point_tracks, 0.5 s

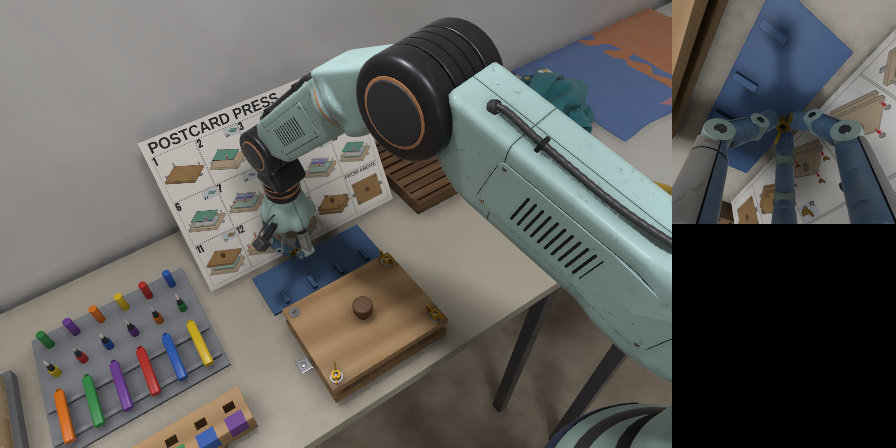R -74 46 938, 8 66 75, -59 -57 57, 12, tips 0 -14 146, 11 7 146, -12 8 146. Base. Camera 1559, -8 -66 -75
0: (285.2, 203.2, 0.849)
1: (300.1, 252.7, 0.929)
2: (290.6, 242.4, 0.947)
3: (0.000, -0.014, 0.146)
4: (0.011, 0.007, 0.146)
5: (-0.012, 0.008, 0.146)
base: (0.000, 0.000, 0.000)

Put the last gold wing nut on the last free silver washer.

0: (279.0, 208.2, 0.783)
1: (296.1, 255.6, 0.871)
2: (284.8, 255.6, 0.873)
3: (0.000, -0.011, 0.145)
4: (0.011, 0.005, 0.146)
5: (-0.010, 0.004, 0.145)
